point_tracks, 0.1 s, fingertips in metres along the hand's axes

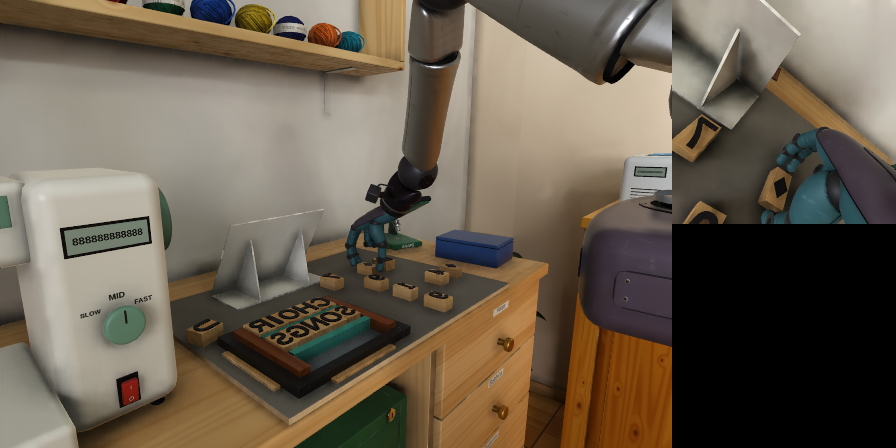R 69 85 904, 1 98 20, -71 -14 69, 52, tips 15 13 125, 24 80 125, 6 80 125, -10 40 66, -22 39 59. Base. Camera 1062, -1 -98 -20
0: (366.7, 207.7, 0.879)
1: (379.1, 264.8, 0.879)
2: (354.3, 258.2, 0.928)
3 thumb: (0.015, 0.013, 0.125)
4 index: (0.024, 0.080, 0.125)
5 middle: (0.006, 0.080, 0.125)
6 ring: (-0.010, 0.040, 0.066)
7 little: (-0.022, 0.039, 0.059)
base: (0.000, 0.000, 0.000)

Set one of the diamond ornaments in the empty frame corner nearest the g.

0: (366.6, 207.6, 0.879)
1: (377.3, 264.2, 0.882)
2: (355.9, 258.5, 0.925)
3 thumb: (0.015, 0.018, 0.125)
4 index: (0.024, 0.075, 0.125)
5 middle: (0.006, 0.075, 0.125)
6 ring: (-0.010, 0.040, 0.065)
7 little: (-0.021, 0.039, 0.059)
